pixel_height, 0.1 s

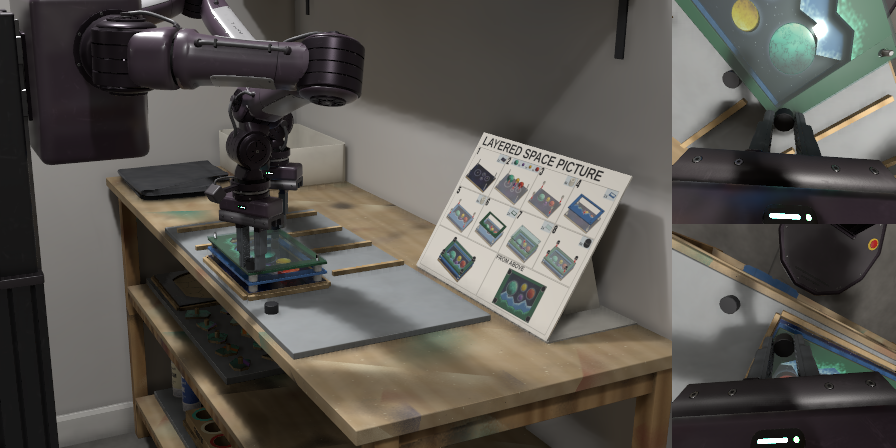R -151 530 1558, 0 100 0, -84 0 55, 24. L -128 527 1809, 0 100 0, -97 0 26, 24. Base. Camera 609, 0 28 96, 100 0 0

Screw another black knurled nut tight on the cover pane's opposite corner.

R251260080500522500515 L274220082500522500515 B500500500
